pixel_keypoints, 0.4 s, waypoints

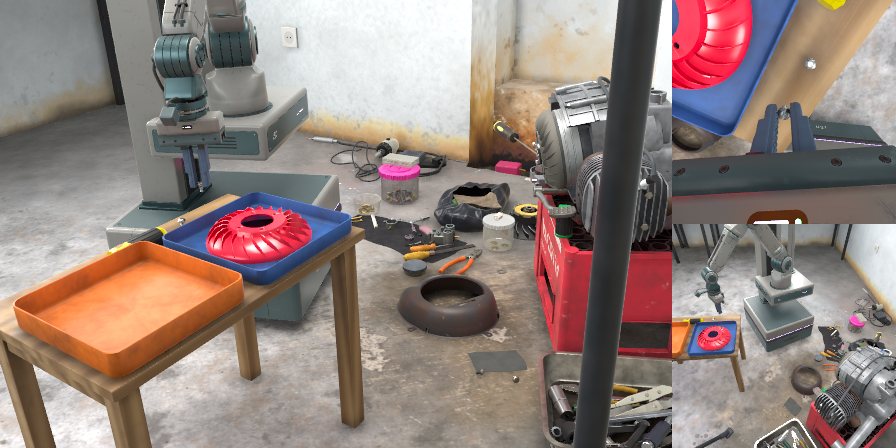R -249 -81 1302, 8 91 41, -100 5 9, 12. Base. Camera 952, -6 -91 -42

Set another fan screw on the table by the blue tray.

R349378510366470511352469512 B500500500
